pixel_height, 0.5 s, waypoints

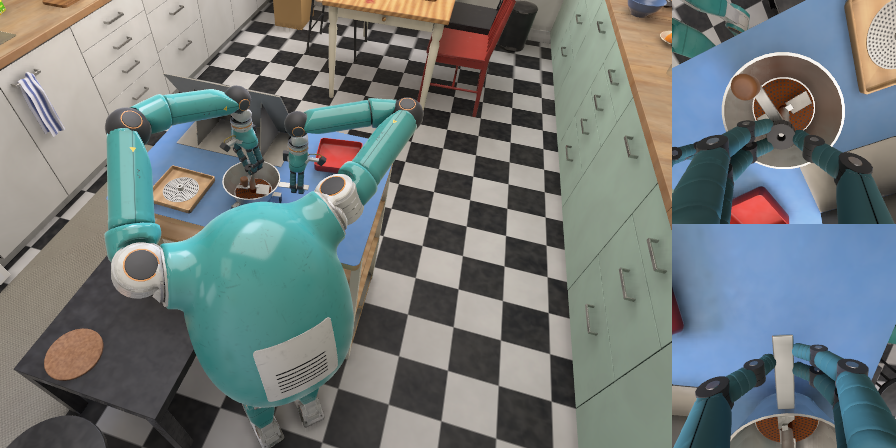R -86 945 970, -1 100 0, -12 0 -99, 16, tips 0 -17 144, 12 16 146, -12 16 146. L -242 886 993, 1 100 0, -74 1 67, 19, tips 0 17 145, 12 -20 146, -12 -18 146. Base. Camera 1031, 2 76 65, 100 -3 0

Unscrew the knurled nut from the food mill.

R299184086500500500486t500529485i500477489m500477489 L248165145499387501486t500492497i500507498m500506498 B500500500
